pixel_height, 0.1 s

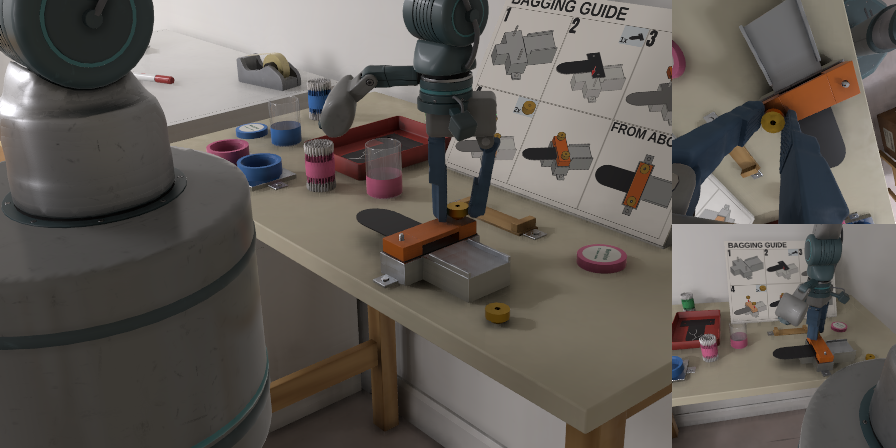R 115 450 1059, 0 100 -1, -99 0 13, 26. Camera 514, -2 40 92, 100 6 0

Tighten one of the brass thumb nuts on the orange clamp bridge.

R448206063501558500489
